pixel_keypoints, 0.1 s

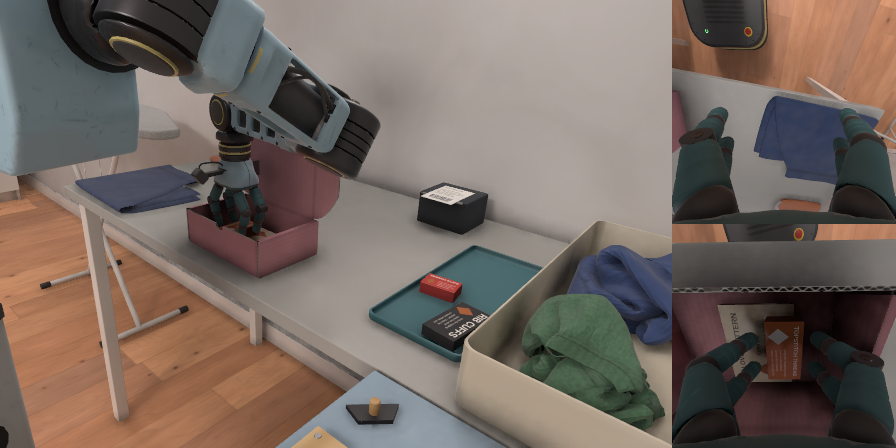R -196 -1 940, -5 93 38, -75 -28 60, 54, tips 18 -35 131, 19 35 131, -19 35 131, -19 -35 131. L -498 -177 1007, -5 92 39, -86 -24 46, 112, tips 19 66 131, 19 -67 131, -19 -67 131, -19 66 131. Base. Camera 404, 5 -93 -38

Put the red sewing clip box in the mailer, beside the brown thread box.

R400370470413470473392456471t500500500i500499500m500499500r500501500 L259288500248368500287382500t500500500i500500500m500500500r500500500 B500500500
